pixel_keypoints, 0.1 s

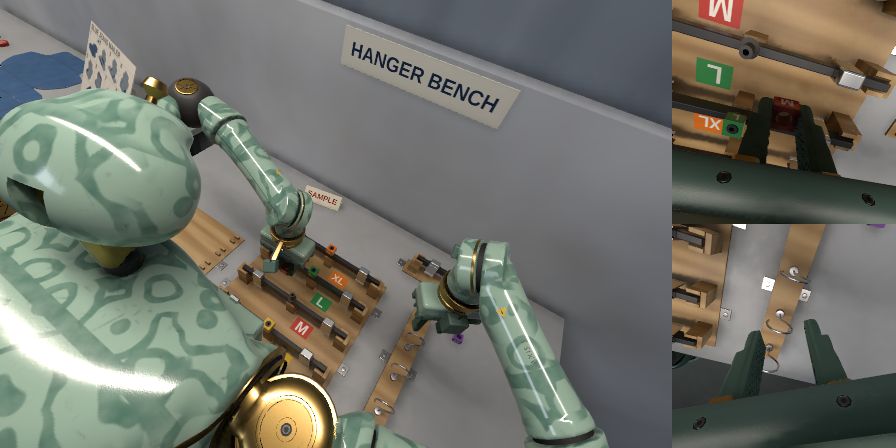R 177 193 580, -13 63 76, 99 12 8, 36. L -116 102 720, -14 63 76, -86 -46 22, 21. Base. Camera 751, 14 -63 -76

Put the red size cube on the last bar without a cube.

R618607500 L457544465452584466458591472 B500500500
